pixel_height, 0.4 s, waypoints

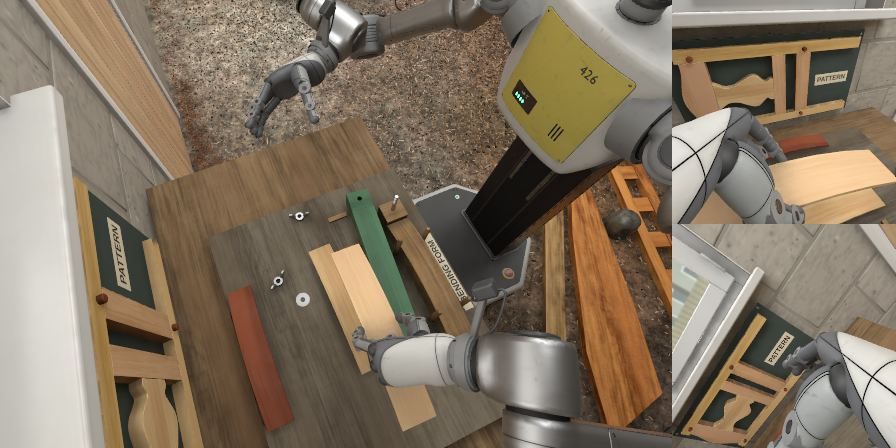R -104 501 451, -4 10 -99, -96 28 7, 104, tips 9 -10 133, 25 112 135, 7 113 135, -11 113 131. L 63 571 93, -20 84 50, 93 0 37, 34, tips 13 -14 134, 16 -81 135, 7 -49 68, -12 -46 60. Base. Camera 835, -1 90 43, 100 1 0

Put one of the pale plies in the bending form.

R281119334500500500500 L436261256501496499485t501484498i501514497m500501501r500500500 B500500500
